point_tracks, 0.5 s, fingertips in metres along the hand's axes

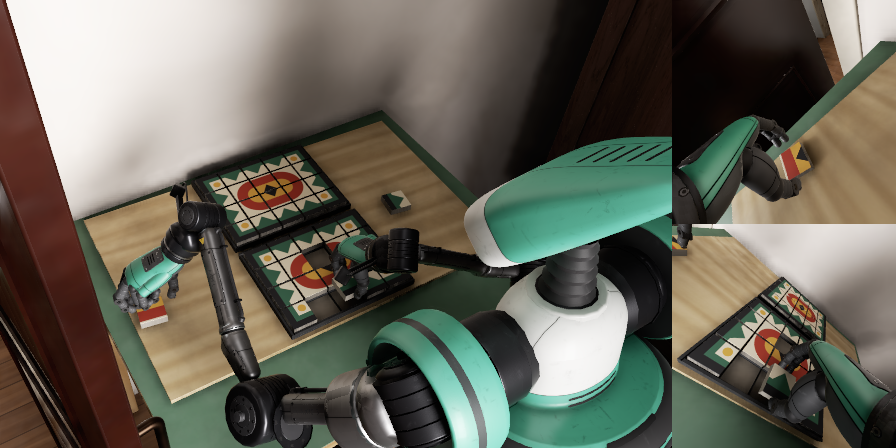R 25 109 1287, -8 67 74, -53 -66 54, 45, tips 15 17 124, 23 76 125, 6 76 125, -10 42 56, -22 42 51. L -339 136 1238, -8 69 72, 92 -23 32, 58, tips 15 -10 124, 24 -83 126, 6 -83 125, -10 -40 66, -22 -39 59. Base. Camera 1070, 7 -69 -72
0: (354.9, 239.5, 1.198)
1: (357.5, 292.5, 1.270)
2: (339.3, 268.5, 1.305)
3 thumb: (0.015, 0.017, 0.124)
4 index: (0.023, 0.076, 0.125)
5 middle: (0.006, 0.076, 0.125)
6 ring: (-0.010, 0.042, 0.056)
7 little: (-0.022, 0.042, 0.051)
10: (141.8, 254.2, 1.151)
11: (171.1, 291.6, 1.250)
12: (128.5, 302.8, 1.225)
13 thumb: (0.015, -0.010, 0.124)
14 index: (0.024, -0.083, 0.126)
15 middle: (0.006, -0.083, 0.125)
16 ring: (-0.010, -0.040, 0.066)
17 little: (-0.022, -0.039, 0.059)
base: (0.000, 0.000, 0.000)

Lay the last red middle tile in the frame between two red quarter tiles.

0: (354.7, 240.5, 1.198)
1: (355.6, 290.8, 1.273)
2: (341.7, 272.2, 1.300)
3 thumb: (0.016, 0.037, 0.120)
4 index: (0.022, 0.065, 0.123)
5 middle: (0.006, 0.065, 0.122)
6 ring: (-0.010, 0.042, 0.057)
7 little: (-0.021, 0.042, 0.051)
10: (141.3, 254.8, 1.153)
11: (170.2, 291.8, 1.253)
12: (127.6, 303.1, 1.227)
17 little: (-0.021, -0.039, 0.059)
